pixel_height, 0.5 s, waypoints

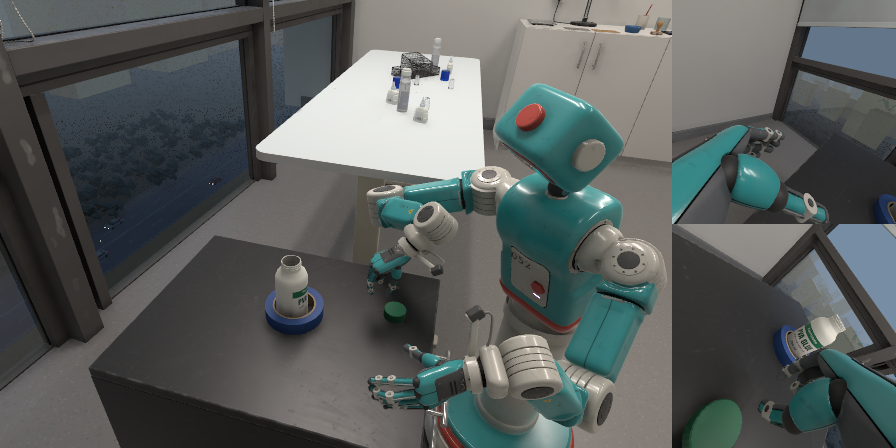R 102 527 609, -10 99 -4, -98 -10 -18, 13, tips 10 15 82, 10 47 83, 4 29 48, -6 27 44, -14 26 39. L 89 444 367, -70 35 62, 66 0 75, 63, tips 10 8 81, 14 -69 82, 3 -70 83, -8 -70 80, -19 -69 68. Camera 591, 2 53 85, 100 -4 0

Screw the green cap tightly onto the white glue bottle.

R395290063504507490499t500500500i500500500m500500499r500500499l500500500 L391364147501500501500
